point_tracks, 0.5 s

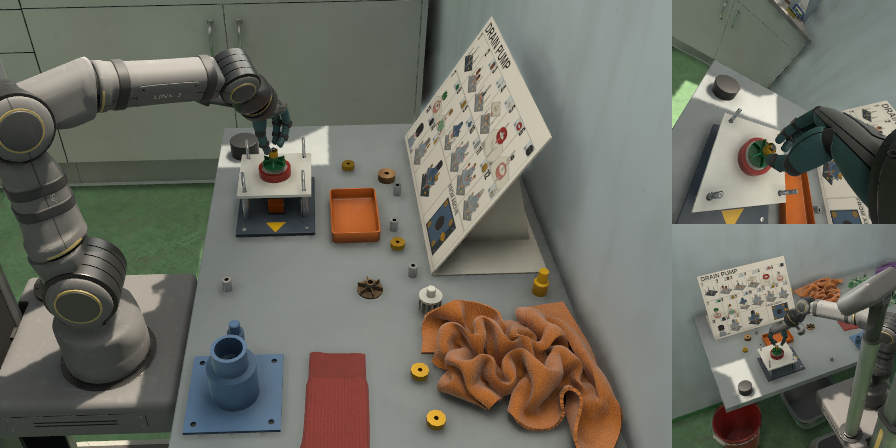R -111 -139 1237, -1 76 65, 47 -57 67, 16, tips 14 25 104, 17 56 106, 4 52 104. Base. Camera 809, -1 -77 -63
0: (267.5, 82.1, 1.158)
1: (265.6, 148.3, 1.225)
2: (276.7, 137.9, 1.249)
3: (0.014, 0.025, 0.104)
4: (0.017, 0.056, 0.106)
5: (0.004, 0.052, 0.104)
base: (0.000, 0.000, 0.000)

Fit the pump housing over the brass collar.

0: (267.0, 79.5, 1.152)
1: (264.2, 146.9, 1.217)
2: (277.2, 135.1, 1.245)
3: (0.014, 0.023, 0.104)
5: (0.004, 0.057, 0.105)
